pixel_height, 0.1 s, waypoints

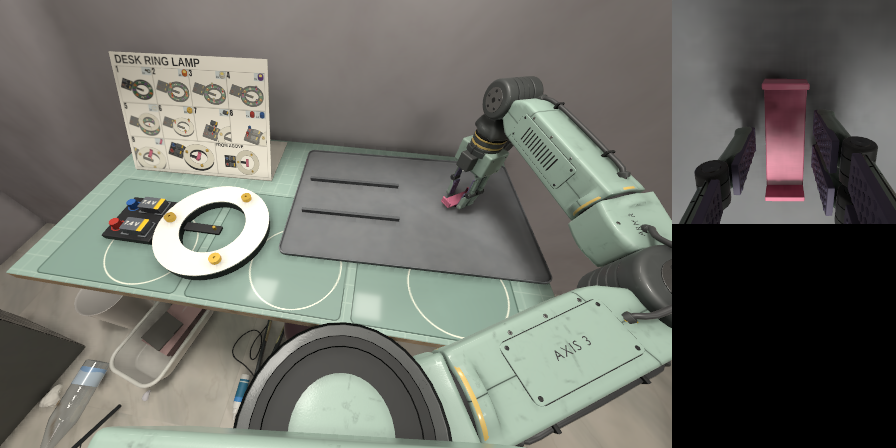R 317 470 466, 0 100 0, 43 0 -90, 40. Base. Head 3 52. Camera 509, 0 79 62, 100 0 0

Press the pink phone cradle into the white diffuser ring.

R457195031500501500476 B500500500 E501500
